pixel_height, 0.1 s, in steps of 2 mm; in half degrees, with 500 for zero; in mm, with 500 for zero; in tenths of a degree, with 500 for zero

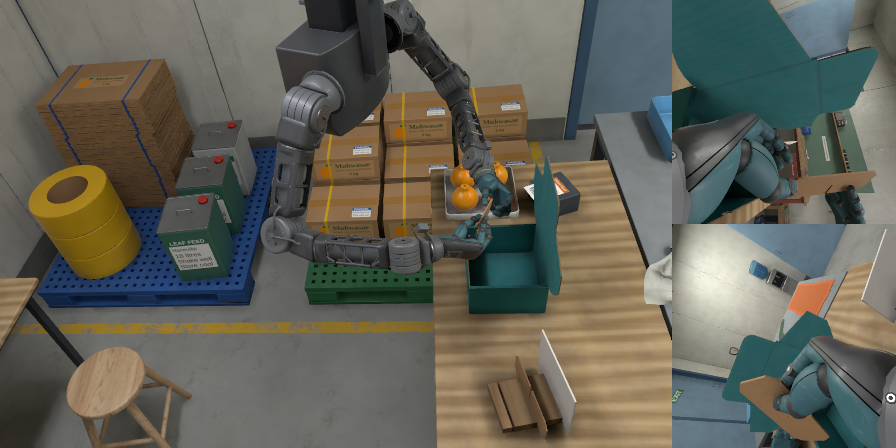R 203 1042 1022, 57 -3 82, 77 37 -52, 0, tips 15 38 125, 23 51 126, 7 53 125, -10 42 57. L 256 1130 1163, -46 -24 -86, -77 -37 52, 20, tips 15 -29 125, 23 -64 125, 6 -64 125, -10 -40 66. Base. Camera 2227, -10 69 71, 99 15 0

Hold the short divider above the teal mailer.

R481220592500500500500t502509498i500500499m500498498r500500500 L488210550494497492499t500500499i501500500m501500500r500500500 B500500500
